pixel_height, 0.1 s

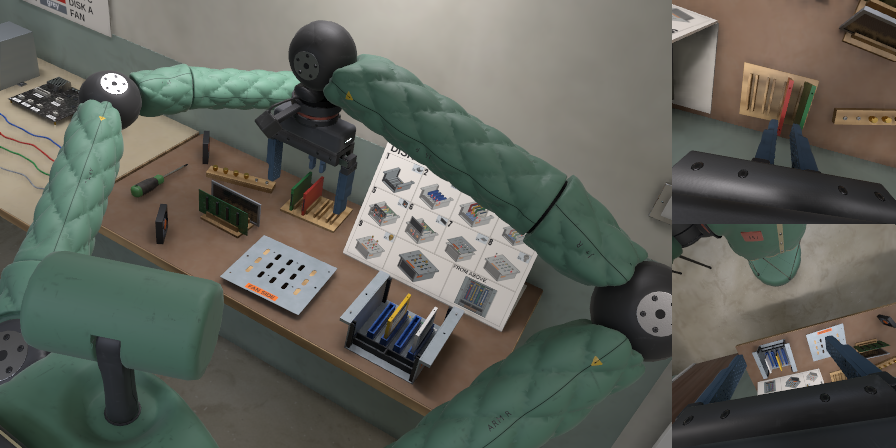R 28 551 786, 0 100 0, -83 0 56, 110. L 70 902 1390, 1 100 -1, -89 1 45, 18. Base. Camera 1034, 8 61 79, 99 -13 0

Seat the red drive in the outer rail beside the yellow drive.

R306187484500500500500 L317168123501500500500 B500500500
